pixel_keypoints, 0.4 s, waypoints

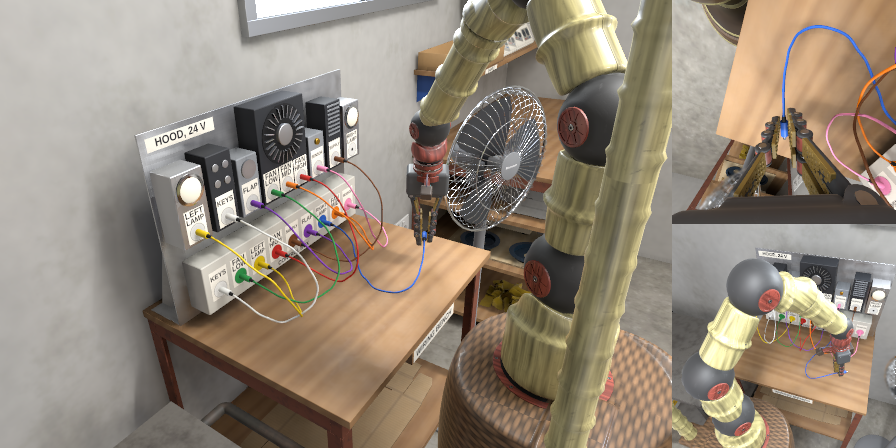R 212 24 1214, 6 82 57, -99 -3 15, 11. Camera 679, -4 -88 -47

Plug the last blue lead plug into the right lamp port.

R594408465593475472585476466
